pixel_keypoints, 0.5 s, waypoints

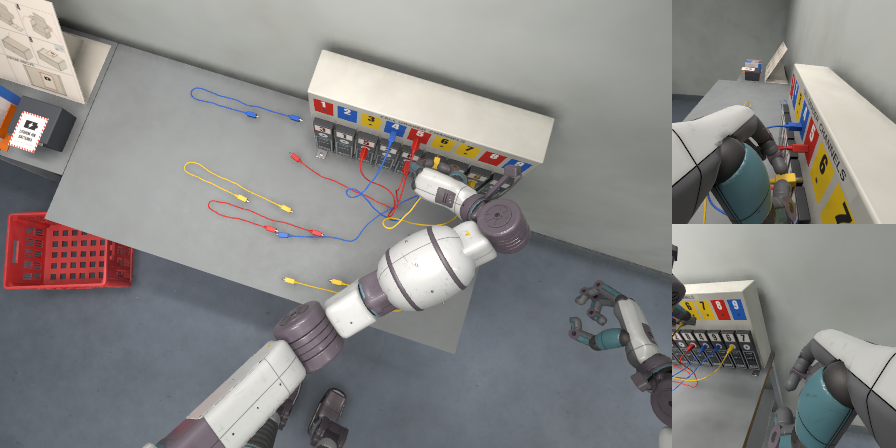R 504 184 1002, -56 -5 83, 38 -90 20, 13, tips 24 35 133, 26 82 135, 9 54 92. L 219 -133 1069, 8 -48 87, 99 12 -3, 1, tips 23 -40 133, 28 -67 137, 9 -55 79. Base. Camera 1286, -1 -15 -99

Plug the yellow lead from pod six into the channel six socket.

R796646500733640499737615501t500499500i500501500m500500500 L601443500598412501591410500t503483492i504518488m500501501
